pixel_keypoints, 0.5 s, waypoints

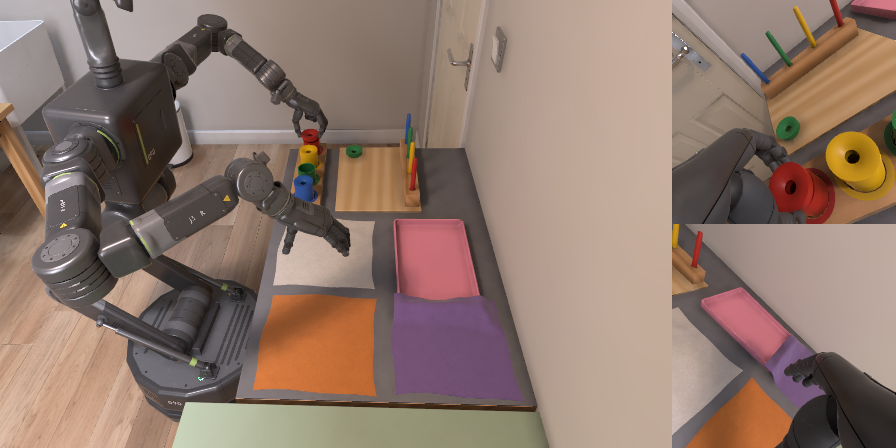R -43 46 967, 4 74 67, 99 -11 6, 96, tips 15 -12 123, 21 106 124, 4 106 125, -13 107 122, -28 104 102. L -85 -296 1530, 4 74 67, -100 5 0, 48, tips 15 -15 124, 24 -77 125, 6 -77 125, -10 -43 56, -22 -42 51. Base. Camera 891, -4 -74 -67

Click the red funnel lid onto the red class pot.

R474465499t500500500i500500500m500500500r500500500l500500500 L470318505465368505482368505t503466492i497518497m500516495r500500500l500500500 B500500500
